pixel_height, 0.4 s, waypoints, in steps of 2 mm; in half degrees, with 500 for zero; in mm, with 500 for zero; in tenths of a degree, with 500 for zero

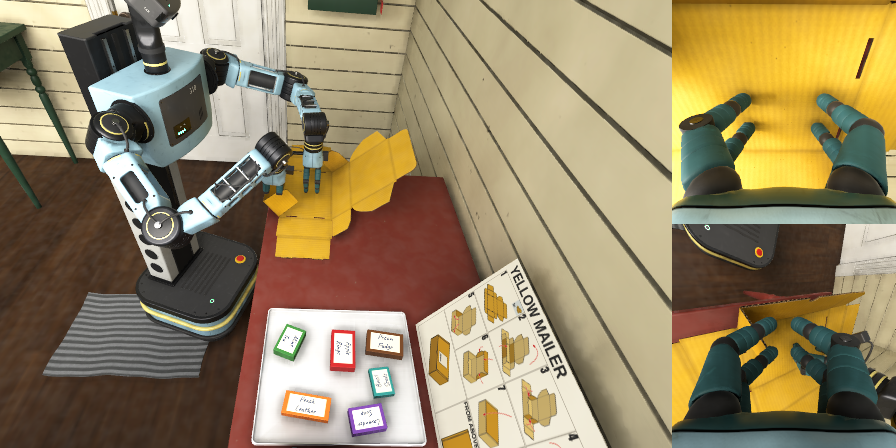R -130 698 884, -9 85 53, 2 -53 85, 13, tips 19 -15 131, 19 15 131, -19 15 131, -19 -15 131. L -21 797 1025, 0 100 0, 0 0 100, 67, tips 19 41 131, 19 -42 130, -19 -42 130, -19 41 131. Base. Camera 1594, 5 69 72, 100 -8 0

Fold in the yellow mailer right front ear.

R252193423498496512501t500500500i500500500m500500500r500500500 L311182394500500500503t500501500i500499500m500500500r500502500 B500500500
